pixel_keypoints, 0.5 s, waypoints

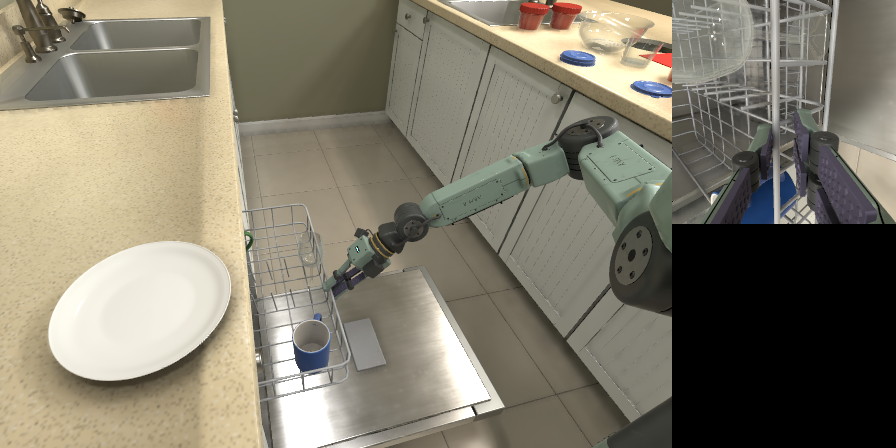R -8 151 884, -70 63 34, 67 42 61, 17. Camera 1288, 3 -75 -67

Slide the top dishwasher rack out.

R574537525534579529539583517
